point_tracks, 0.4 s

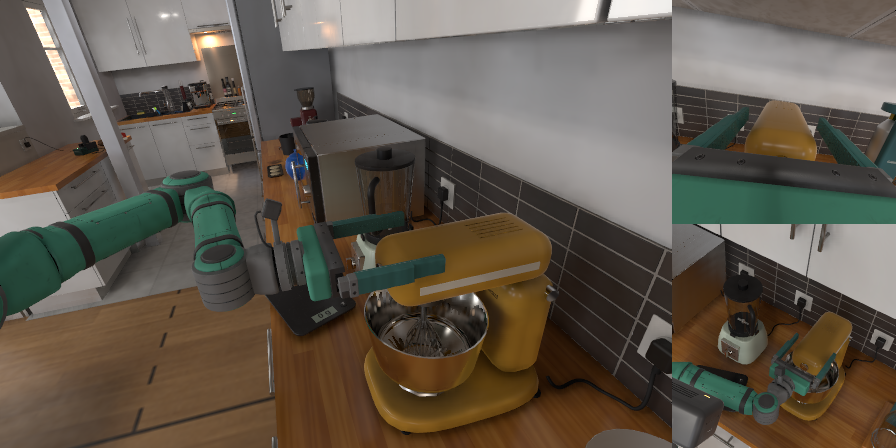R 115 23 501, 97 -18 14, 20 44 -88, 128. Camera 581, -10 -88 -47
0: (333.5, 254.2, 0.485)
1: (394.6, 217.2, 0.566)
2: (435.8, 265.7, 0.436)

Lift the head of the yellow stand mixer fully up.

0: (345.0, 289.3, 0.517)
1: (399.1, 235.5, 0.584)
2: (440.1, 287.2, 0.454)
